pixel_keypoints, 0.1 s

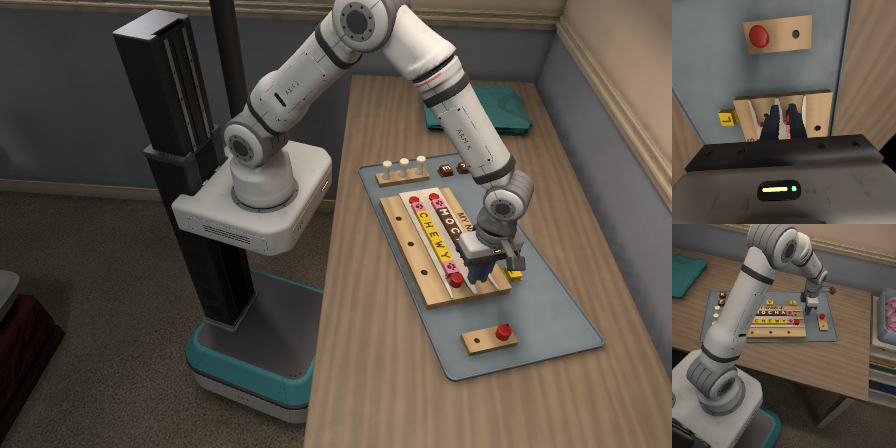R 292 108 910, -1 70 71, -97 16 -16, 13. Base. Camera 826, 1 -70 -71

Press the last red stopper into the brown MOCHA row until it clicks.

R678555461674608467646617462 B500500500
